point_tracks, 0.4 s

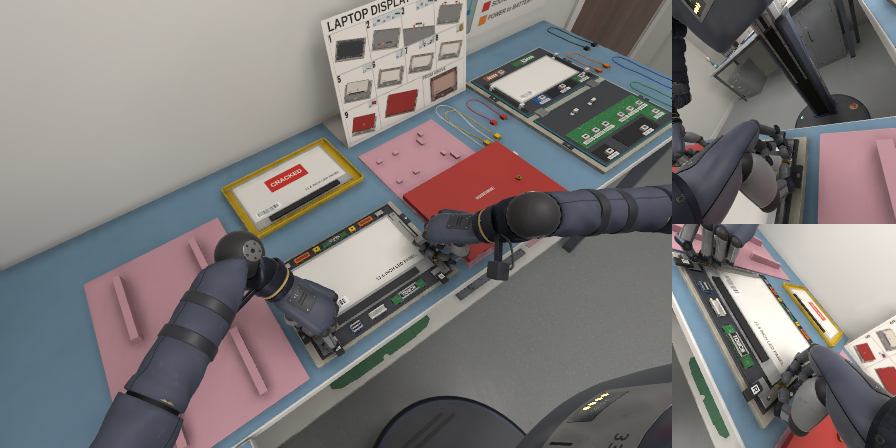R 199 67 717, 0 56 83, -89 -38 26, 0, tips 16 35 106, 19 56 108, 7 44 63, -10 42 56, -22 42 51. L -32 201 637, 11 59 80, -91 -27 32, 0, tips 17 -35 106, 23 -56 108, 7 -44 64, -10 -42 57, -22 -41 52. Base. Camera 634, -5 -58 -82
0: (448.8, 222.8, 0.618)
1: (437.9, 258.0, 0.715)
2: (428.3, 253.9, 0.720)
3: (0.016, 0.035, 0.106)
4: (0.019, 0.056, 0.108)
5: (0.007, 0.044, 0.063)
6: (-0.010, 0.042, 0.056)
7: (-0.022, 0.042, 0.051)
10: (305.6, 307.8, 0.541)
11: (312.4, 332.5, 0.640)
12: (322.3, 336.6, 0.634)
13: (0.017, -0.035, 0.106)
14: (0.023, -0.056, 0.108)
15: (0.007, -0.044, 0.064)
16: (-0.010, -0.042, 0.057)
17: (-0.022, -0.041, 0.052)
base: (0.000, 0.000, 0.000)

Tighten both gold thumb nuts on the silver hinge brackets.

0: (448.7, 224.7, 0.616)
1: (437.1, 259.3, 0.713)
2: (428.3, 254.1, 0.720)
3: (0.019, 0.047, 0.100)
4: (0.021, 0.046, 0.102)
5: (0.007, 0.045, 0.063)
7: (-0.021, 0.041, 0.052)
10: (305.6, 307.7, 0.541)
11: (312.5, 332.3, 0.640)
12: (321.6, 337.9, 0.633)
13: (0.020, -0.046, 0.100)
14: (0.021, -0.046, 0.102)
15: (0.007, -0.045, 0.063)
16: (-0.010, -0.042, 0.056)
17: (-0.022, -0.042, 0.051)
